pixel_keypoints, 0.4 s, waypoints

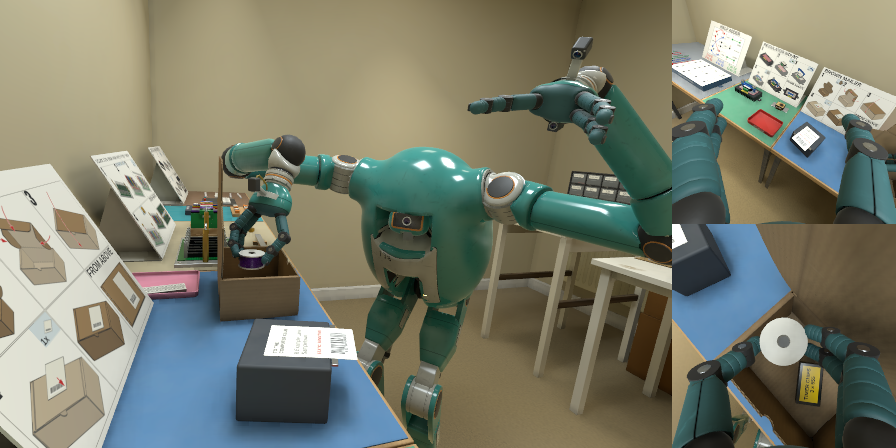R -161 59 710, -26 91 -31, -93 -14 34, 43, tips 0 -31 145, 12 29 146, -12 28 146. L 252 -137 463, -70 37 -61, -72 -35 60, 126, tips 0 75 145, 12 -74 147, -12 -74 147. Base. Camera 325, 7 -98 -20

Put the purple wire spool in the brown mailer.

R434497515426583519405576512t500511498i500491498m500491498 L725315500 B500500500
